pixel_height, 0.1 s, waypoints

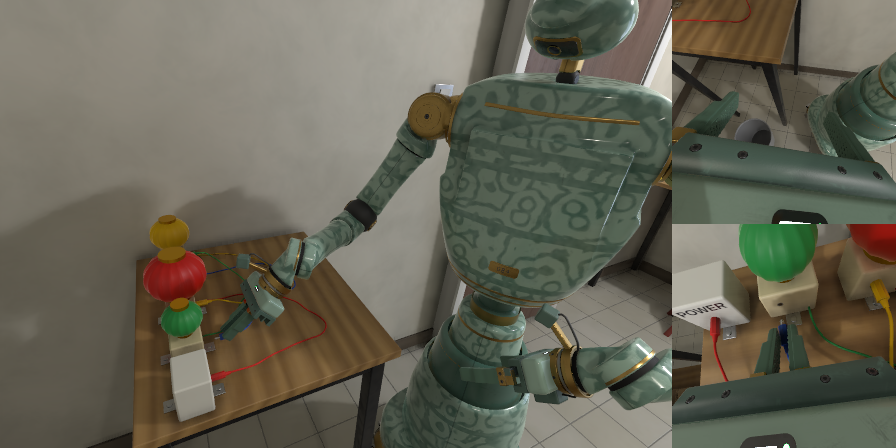R -192 537 555, -66 67 -33, -45 0 89, 11. L 297 489 442, -51 64 57, 84 25 48, 110. Base. Camera 584, 2 45 89, 100 -6 0

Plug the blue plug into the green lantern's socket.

R221331047500500500489 L488367094 B500500500
